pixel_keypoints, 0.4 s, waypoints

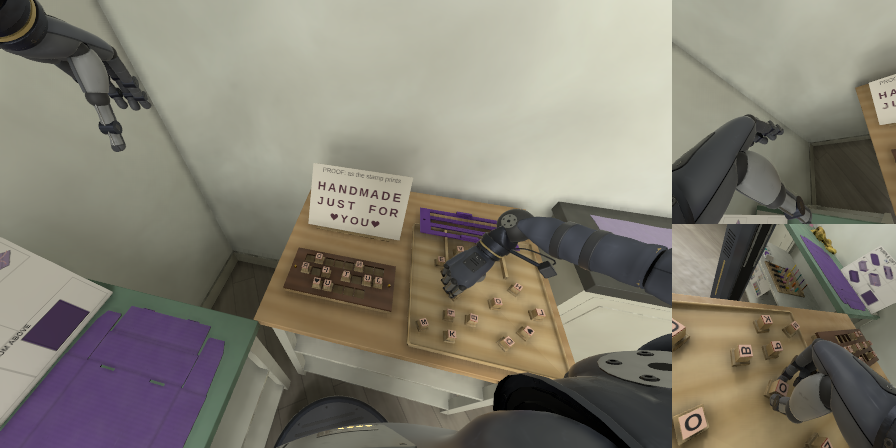R 315 178 678, 0 64 77, -86 39 -32, 6, tips 15 31 125, 16 60 126, 7 44 74, -10 40 66, -21 39 59. L -300 -151 375, 0 64 77, 21 75 -63, 96, tips 15 12 123, 21 -106 124, 4 -106 125, -13 -107 122, -28 -104 102. Base. Camera 665, 0 -64 -77

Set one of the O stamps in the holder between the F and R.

R640552454623587459618592462t502518494i504481492m500500495r500500495l501500497 L227188500 B500500500
